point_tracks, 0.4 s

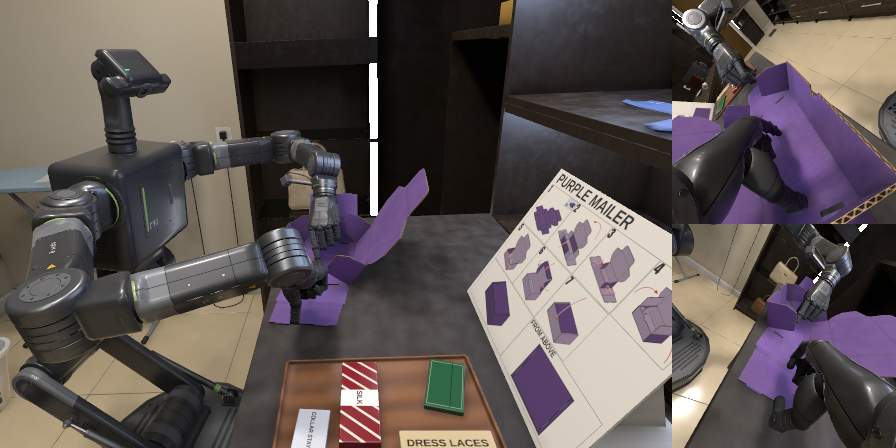R -68 162 808, 6 86 51, 12 -52 85, 28, tips 16 17 107, 16 77 108, 6 43 74, -10 40 66, -22 39 60. L -34 69 1059, 13 92 38, 13 -39 91, 67, tips 16 9 123, 15 -104 124, 6 -44 75, -10 -40 66, -21 -39 60. Base. Camera 484, -4 -92 -39
0: (292.9, 256.3, 0.746)
1: (297.2, 315.7, 0.787)
2: (301.9, 298.8, 0.828)
3: (0.016, 0.017, 0.107)
4: (0.016, 0.077, 0.108)
5: (0.006, 0.043, 0.074)
6: (-0.010, 0.040, 0.066)
7: (-0.022, 0.039, 0.060)
10: (314.5, 206.2, 1.013)
11: (324.4, 242.9, 1.098)
12: (318.8, 258.5, 1.019)
13: (0.016, 0.009, 0.123)
14: (0.015, -0.104, 0.124)
15: (0.006, -0.044, 0.075)
16: (-0.010, -0.040, 0.066)
17: (-0.021, -0.039, 0.060)
base: (0.000, 0.000, 0.000)

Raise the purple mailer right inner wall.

0: (297.7, 268.0, 0.766)
1: (300.3, 328.7, 0.796)
2: (305.2, 312.9, 0.839)
7: (-0.021, 0.039, 0.060)
10: (315.1, 211.1, 1.016)
11: (324.3, 247.1, 1.099)
12: (319.9, 261.3, 1.034)
14: (0.016, -0.091, 0.127)
15: (0.006, -0.044, 0.074)
16: (-0.010, -0.041, 0.066)
